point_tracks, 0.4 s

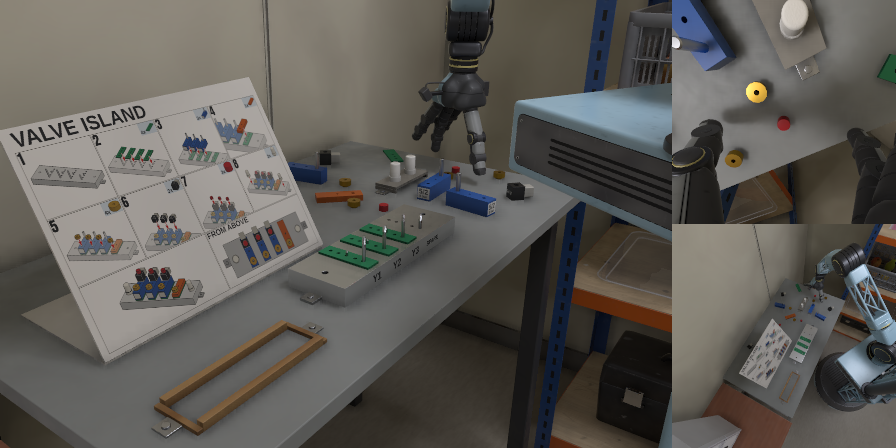R 263 -155 1426, 0 92 39, -39 -36 85, 151, tips 0 -86 179, 30 124 157, 0 88 179, -30 125 157. Base. Camera 460, -1 -92 -39
0: (459.9, 97.2, 1.379)
1: (478.5, 163.1, 1.354)
2: (435.4, 141.9, 1.498)
3: (0.000, -0.086, 0.179)
4: (0.030, 0.124, 0.157)
5: (0.000, 0.088, 0.179)
6: (-0.030, 0.125, 0.157)
base: (0.000, 0.000, 0.000)

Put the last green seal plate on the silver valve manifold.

0: (459.6, 95.5, 1.379)
1: (478.2, 161.4, 1.353)
2: (435.2, 140.4, 1.499)
3: (0.000, -0.087, 0.176)
5: (0.000, 0.085, 0.178)
